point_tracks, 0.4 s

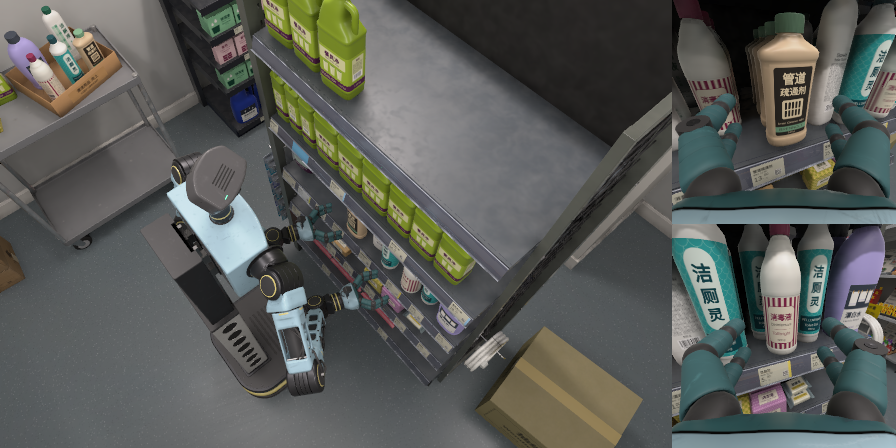R 145 212 1652, 94 -30 12, 33 83 -46, 80, tips 18 -49 132, 19 48 132, -19 48 132, -19 -48 132. L -9 -9 1762, 95 -28 12, 30 83 -46, 100, tips 18 58 131, 19 -58 131, -19 -58 131, -19 58 131. Base. Camera 1655, -3 -48 -88
0: (344.5, 297.8, 1.637)
1: (372.9, 273.2, 1.675)
2: (383.8, 299.7, 1.629)
3: (0.018, -0.049, 0.132)
4: (0.019, 0.048, 0.132)
5: (-0.019, 0.048, 0.132)
6: (-0.019, -0.048, 0.132)
10: (300.2, 229.8, 1.747)
11: (337.7, 234.6, 1.734)
12: (327.5, 206.6, 1.790)
13: (0.018, 0.058, 0.131)
14: (0.019, -0.058, 0.131)
15: (-0.019, -0.058, 0.131)
16: (-0.019, 0.058, 0.131)
base: (0.000, 0.000, 0.000)

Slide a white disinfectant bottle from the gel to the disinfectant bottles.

0: (346.8, 289.9, 1.650)
1: (376.4, 266.6, 1.687)
2: (386.1, 295.8, 1.637)
3: (0.018, -0.053, 0.131)
4: (0.019, 0.053, 0.131)
5: (-0.019, 0.053, 0.131)
6: (-0.019, -0.053, 0.131)
10: (292.1, 233.7, 1.745)
11: (329.7, 237.6, 1.733)
12: (318.9, 209.8, 1.789)
16: (-0.019, 0.059, 0.131)
